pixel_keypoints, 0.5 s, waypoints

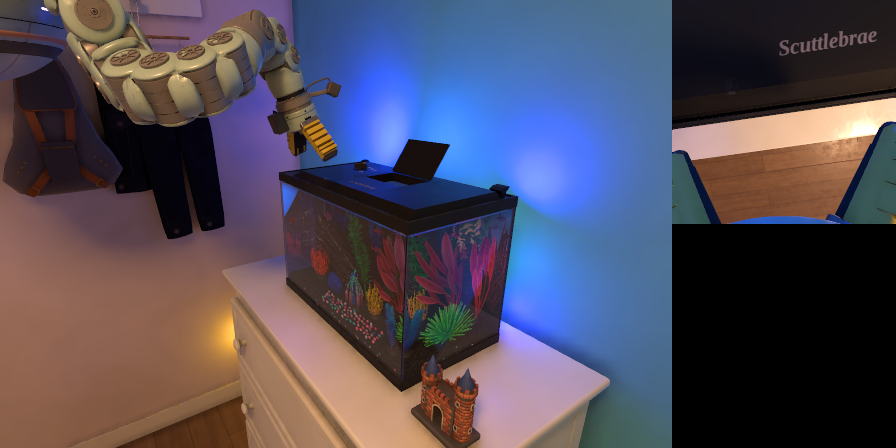R -43 -138 778, 33 84 44, 53 22 -82, 87. Camera 482, -2 -95 -32

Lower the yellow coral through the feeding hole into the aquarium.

R446312486457394495482405490
